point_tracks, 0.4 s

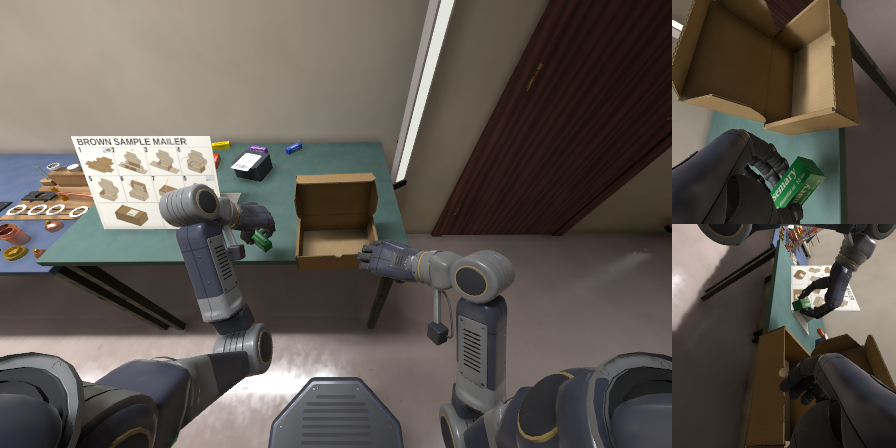R 107 112 541, 1 28 96, -95 -31 10, 62, tips 15 8 125, 21 86 125, 4 85 125, -13 86 122, -27 88 109. L -211 37 611, -27 51 82, -75 42 -51, 22, tips 16 -28 124, 21 -66 126, 4 -64 125, -13 -61 122, -28 -62 109. Base. Head 0 49. Camera 1381, 0 -66 -75
0: (390.6, 264.4, 0.425)
1: (396.0, 275.0, 0.536)
2: (363.0, 263.7, 0.545)
3: (0.015, 0.008, 0.125)
4: (0.021, 0.086, 0.125)
5: (0.004, 0.085, 0.125)
6: (-0.013, 0.086, 0.122)
7: (-0.027, 0.088, 0.109)
10: (256.6, 212.6, 0.512)
11: (250.3, 240.1, 0.600)
12: (264.4, 233.2, 0.621)
13: (0.016, -0.028, 0.124)
14: (0.021, -0.066, 0.126)
15: (0.004, -0.064, 0.125)
16: (-0.013, -0.061, 0.122)
17: (-0.028, -0.062, 0.109)
base: (0.000, 0.000, 0.000)
head: (-0.001, 0.850)

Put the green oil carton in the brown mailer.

0: (390.5, 264.4, 0.425)
1: (395.8, 274.9, 0.536)
2: (363.0, 263.7, 0.545)
3: (0.015, 0.008, 0.124)
5: (0.004, 0.085, 0.126)
6: (-0.013, 0.085, 0.122)
10: (284.2, 216.1, 0.506)
11: (277.7, 238.9, 0.604)
12: (287.6, 236.6, 0.614)
13: (0.015, -0.039, 0.121)
14: (0.021, -0.061, 0.124)
15: (0.004, -0.061, 0.124)
16: (-0.013, -0.059, 0.121)
head: (-0.003, 0.849)
